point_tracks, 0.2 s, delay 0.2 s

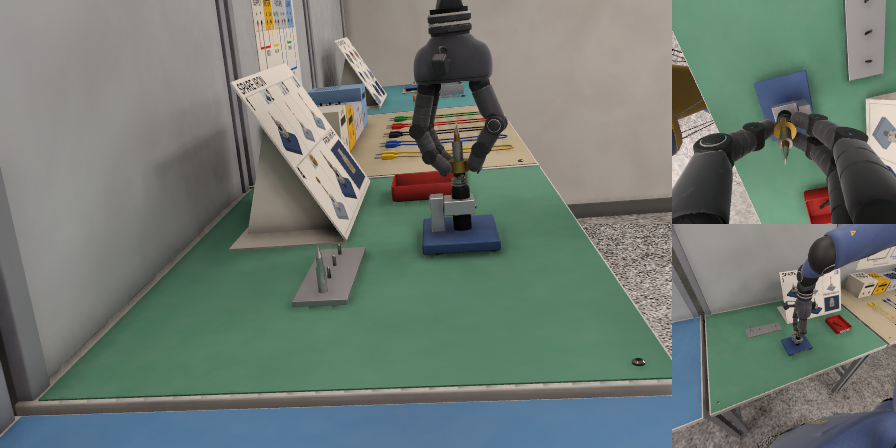R 179 -96 1080, 11 96 26, -90 -1 43, 20, tips 0 -23 177, 15 18 179, -15 20 179. Base. Camera 337, -11 -96 -26
0: (452.2, 73.9, 1.048)
1: (471.4, 156.8, 1.071)
2: (444.9, 157.5, 1.088)
3: (0.000, -0.023, 0.177)
4: (0.015, 0.018, 0.179)
5: (-0.015, 0.020, 0.179)
base: (0.000, 0.000, 0.000)

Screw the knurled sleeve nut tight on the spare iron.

0: (451.8, 74.0, 1.047)
1: (462.6, 158.0, 1.070)
2: (453.2, 156.7, 1.087)
3: (0.000, 0.004, 0.165)
4: (0.015, 0.001, 0.171)
5: (-0.015, 0.001, 0.170)
